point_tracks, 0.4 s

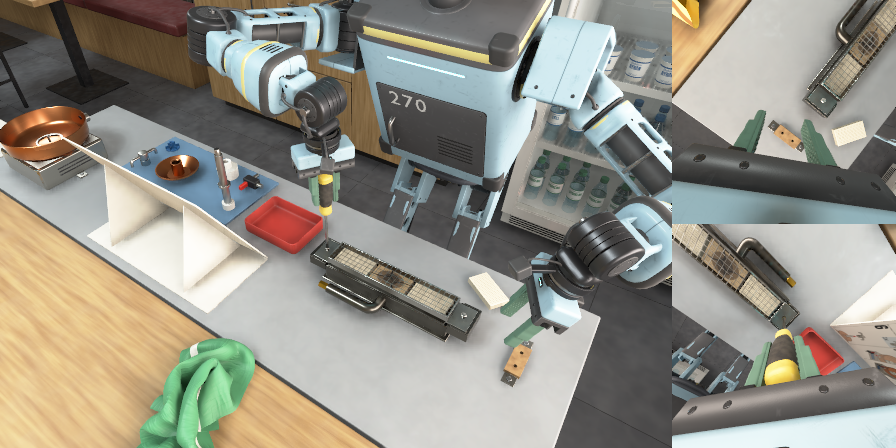R -22 -55 964, 2 74 67, -94 25 -24, 29. L 288 165 783, -36 65 67, 15 -67 73, 51. Base. Camera 802, -1 -74 -67
0: (321.5, 144.8, 0.884)
1: (335.3, 192.8, 0.970)
2: (312.4, 198.4, 0.958)
10: (559.8, 281.8, 0.703)
11: (508.0, 306.3, 0.809)
12: (513.0, 341.6, 0.758)
base: (0.000, 0.000, 0.000)

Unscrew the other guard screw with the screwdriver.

0: (324.8, 132.5, 0.872)
1: (332.0, 183.7, 0.954)
2: (322.3, 185.9, 0.950)
10: (559.6, 282.0, 0.703)
11: (507.9, 306.4, 0.809)
12: (512.8, 341.8, 0.758)
